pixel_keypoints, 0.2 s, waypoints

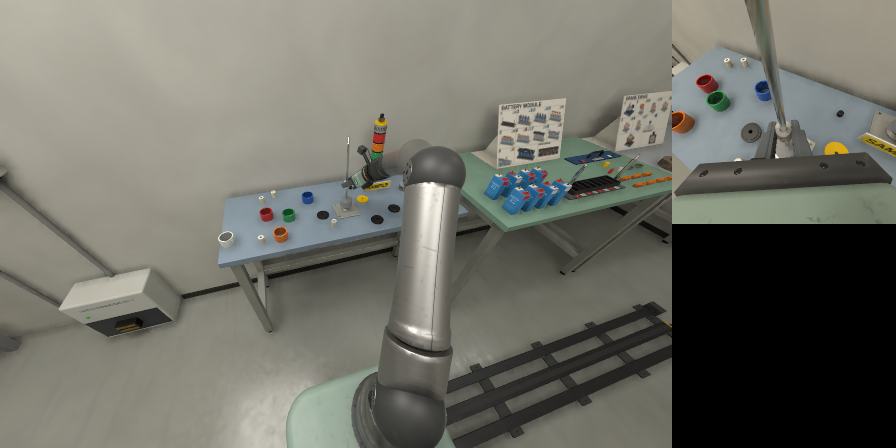R 44 -165 913, -59 13 80, 64 -53 56, 19. Base. Camera 1395, 0 -72 -69

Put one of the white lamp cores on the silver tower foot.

R529438532508452533512448525
